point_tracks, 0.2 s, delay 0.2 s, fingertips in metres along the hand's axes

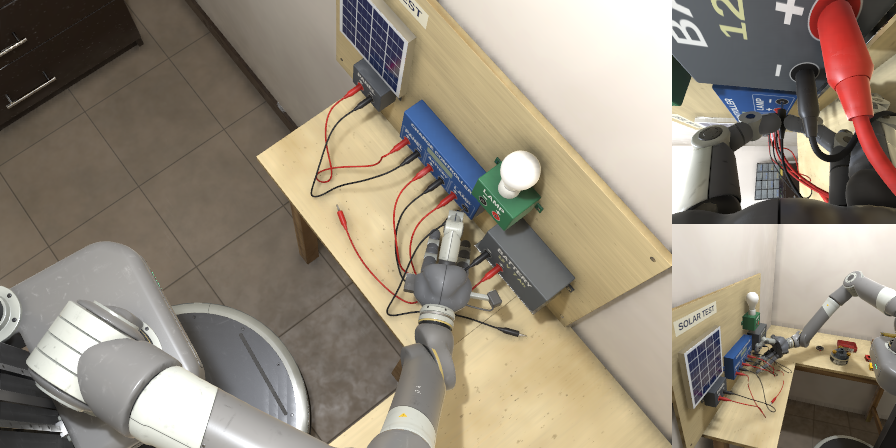R 214 -7 1323, 23 -89 41, 5 43 90, 3, tips 0 -16 159, 30 107 171, 0 10 161, -30 95 176. Base. Camera 1388, 0 -30 -95
0: (442.5, 280.0, 1.274)
1: (454.2, 216.4, 1.313)
2: (453.0, 221.9, 1.333)
3 thumb: (0.000, -0.016, 0.159)
4 index: (0.030, 0.107, 0.171)
5 middle: (0.000, 0.010, 0.161)
6 ring: (-0.030, 0.095, 0.176)
base: (0.000, 0.000, 0.000)

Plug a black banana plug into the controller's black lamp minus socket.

0: (445.9, 277.8, 1.276)
1: (457.3, 214.6, 1.315)
2: (456.2, 219.4, 1.333)
3 thumb: (0.000, 0.007, 0.142)
4 index: (0.030, 0.108, 0.170)
5 middle: (0.000, -0.023, 0.135)
6 ring: (-0.030, 0.094, 0.176)
